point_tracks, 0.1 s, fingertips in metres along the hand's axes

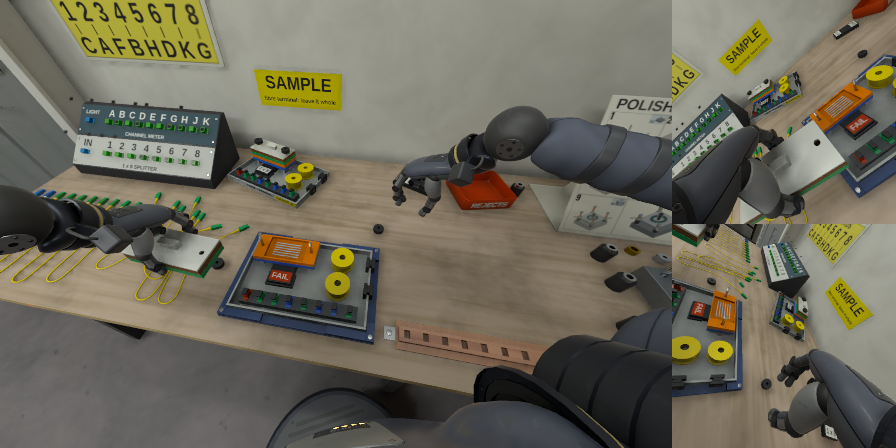R 167 -43 520, 0 67 74, -71 -52 47, 39, tips 15 20 125, 23 74 126, 7 74 125, -10 40 66, -22 39 59. L -309 52 455, 0 66 75, -24 73 -65, 65, tips 16 -6 125, 24 -86 126, 7 -86 125, -10 -42 56, -22 -42 51. Base. Head -15 48. Camera 1332, 0 -67 -74
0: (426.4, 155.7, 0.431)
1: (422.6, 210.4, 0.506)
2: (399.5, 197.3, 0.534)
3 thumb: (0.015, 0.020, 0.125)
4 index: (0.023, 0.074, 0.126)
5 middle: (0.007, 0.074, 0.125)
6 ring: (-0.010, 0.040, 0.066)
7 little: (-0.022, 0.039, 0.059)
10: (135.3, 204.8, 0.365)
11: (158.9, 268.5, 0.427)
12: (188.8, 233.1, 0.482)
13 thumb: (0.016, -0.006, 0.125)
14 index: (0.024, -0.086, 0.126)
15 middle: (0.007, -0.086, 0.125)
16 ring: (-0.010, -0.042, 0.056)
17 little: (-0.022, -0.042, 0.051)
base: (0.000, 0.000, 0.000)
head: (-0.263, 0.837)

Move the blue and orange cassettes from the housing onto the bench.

0: (426.5, 155.8, 0.431)
1: (422.8, 210.5, 0.506)
2: (399.5, 197.3, 0.535)
3 thumb: (0.015, 0.019, 0.125)
7 little: (-0.021, 0.039, 0.059)
10: (94.5, 209.0, 0.345)
11: (128.4, 271.8, 0.411)
12: (158.1, 241.0, 0.457)
13 thumb: (0.016, -0.024, 0.124)
14 index: (0.023, -0.078, 0.125)
15 middle: (0.006, -0.077, 0.124)
16 ring: (-0.011, -0.042, 0.056)
